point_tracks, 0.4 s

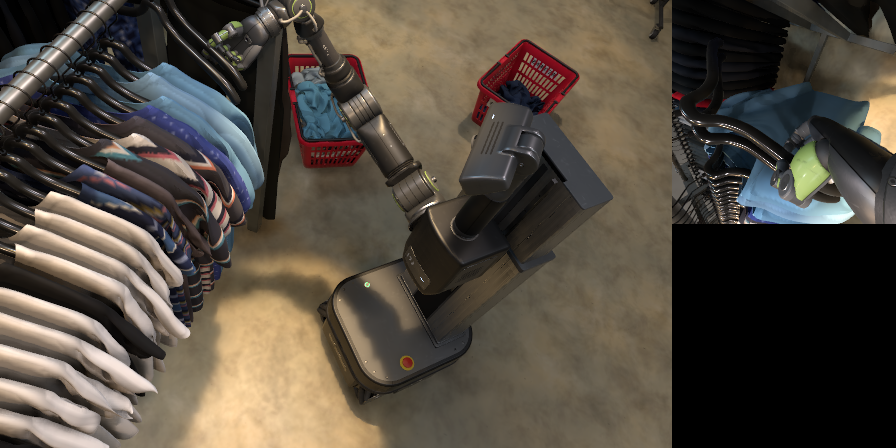R -265 -354 1045, -64 48 -60, -51 32 80, 5, tips 19 34 97, 22 61 97, 7 50 61, -13 48 56, -26 46 51. Camera 1812, 18 -49 -85
0: (249.0, 34.8, 1.116)
1: (207.2, 46.2, 1.035)
2: (203.5, 53.6, 1.055)
3: (0.019, 0.034, 0.097)
4: (0.022, 0.061, 0.097)
5: (0.007, 0.050, 0.061)
6: (-0.013, 0.048, 0.056)
7: (-0.026, 0.046, 0.051)

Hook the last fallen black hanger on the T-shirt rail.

0: (249.1, 34.5, 1.117)
1: (207.6, 45.6, 1.034)
2: (203.5, 53.5, 1.056)
3: (0.019, 0.032, 0.097)
4: (0.022, 0.062, 0.097)
6: (-0.013, 0.048, 0.055)
7: (-0.025, 0.046, 0.051)
